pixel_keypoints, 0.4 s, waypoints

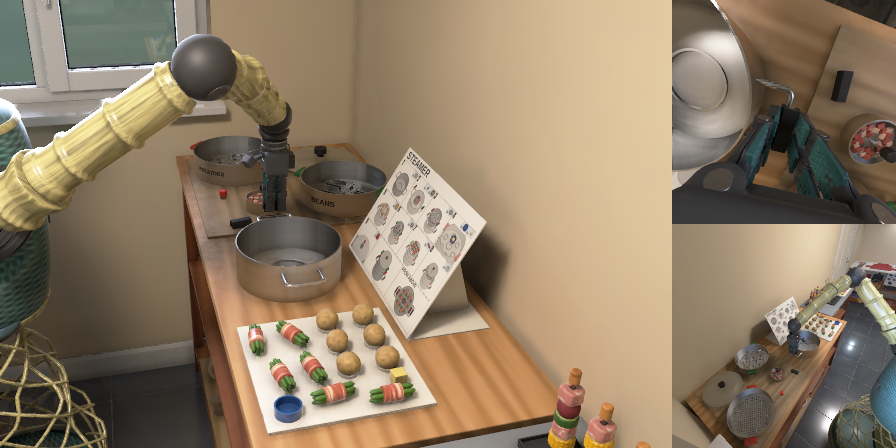R -156 -56 1891, -3 89 46, -28 -45 85, 21. Base. Camera 927, 3 -89 -45

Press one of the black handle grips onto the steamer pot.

R438409504440478507437470501 B500500500
